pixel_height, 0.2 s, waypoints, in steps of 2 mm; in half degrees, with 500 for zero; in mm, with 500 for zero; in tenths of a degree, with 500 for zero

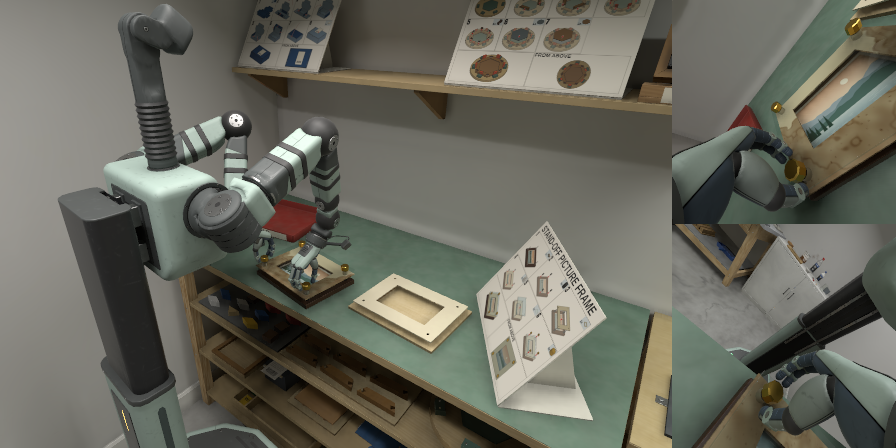R -92 685 1025, 0 100 0, -76 0 -65, 36, tips 13 15 104, 20 64 105, 5 64 105, -8 34 55. L -237 684 1181, 0 100 1, -58 1 -82, 36, tips 12 -15 104, 20 -64 106, 5 -63 106, -9 -34 55. Base. Camera 1617, 0 43 90, 100 1 0

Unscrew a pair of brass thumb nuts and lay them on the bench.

R305282466500515500501t501500500i500500499m500500500r500501500 L263255467500516500501t500500500i500500500m500500500r500500500 B500500500
